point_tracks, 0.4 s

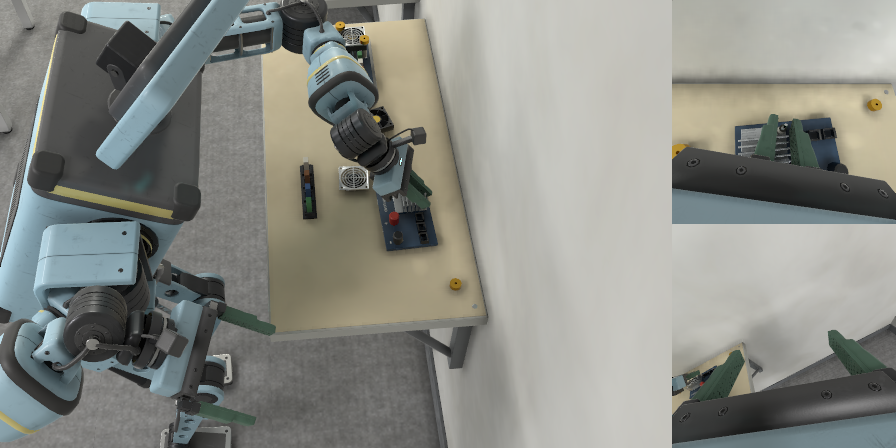R -104 190 1006, 87 35 35, -17 88 -45, 110. L 170 -52 1524, 65 53 55, -18 81 -56, 17. Base. Camera 1272, -3 -57 -82
0: (165.2, 344.0, 0.965)
1: (264.6, 324.3, 1.035)
2: (242.4, 422.0, 0.977)
10: (385.0, 160.8, 1.457)
11: (421.8, 203.6, 1.513)
12: (424.0, 188.6, 1.534)
base: (0.000, 0.000, 0.000)

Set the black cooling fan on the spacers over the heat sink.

0: (165.0, 344.0, 0.965)
1: (264.4, 324.2, 1.035)
2: (242.2, 421.9, 0.977)
10: (369.3, 137.7, 1.439)
11: (408.1, 187.8, 1.485)
12: (410.7, 156.8, 1.528)
